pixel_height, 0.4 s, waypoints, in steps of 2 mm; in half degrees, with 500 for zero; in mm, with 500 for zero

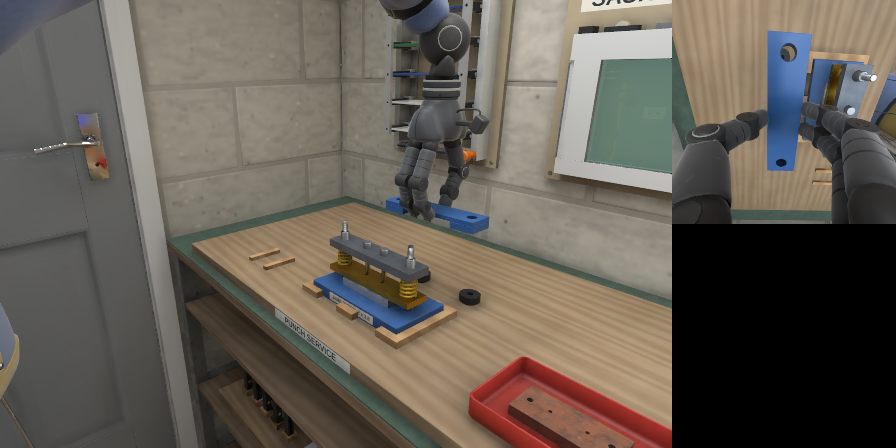R 165 230 740, -1 100 -2, -79 -2 -62, 38, tips 0 -30 176, 15 30 178, -15 30 178. Camera 1170, -1 34 94, 100 2 0

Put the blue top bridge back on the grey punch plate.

R380199483499500502485t500526490i500478493m500479494
